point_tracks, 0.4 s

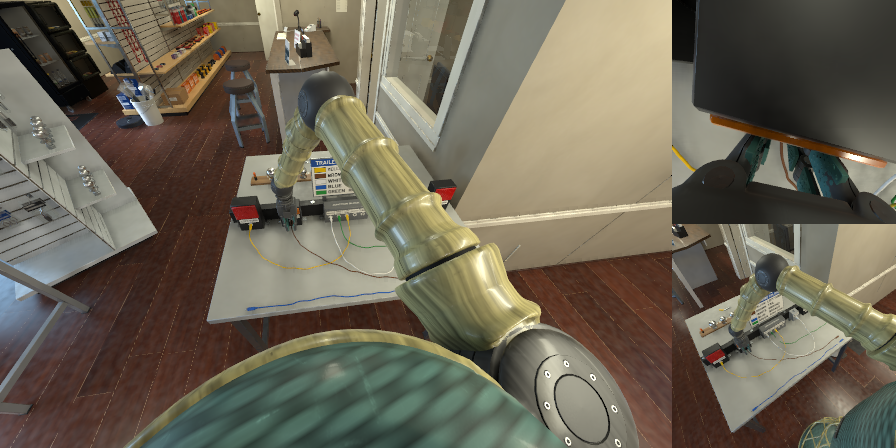R -210 3 1070, 0 67 74, 99 -11 9, 22. Base. Camera 843, 0 -68 -74
0: (285.8, 204.9, 0.981)
1: (285.4, 224.2, 1.068)
2: (294.5, 223.2, 1.072)
base: (0.000, 0.000, 0.000)

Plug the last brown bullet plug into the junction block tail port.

0: (287.4, 202.3, 0.963)
1: (286.0, 222.1, 1.050)
2: (297.1, 221.1, 1.054)
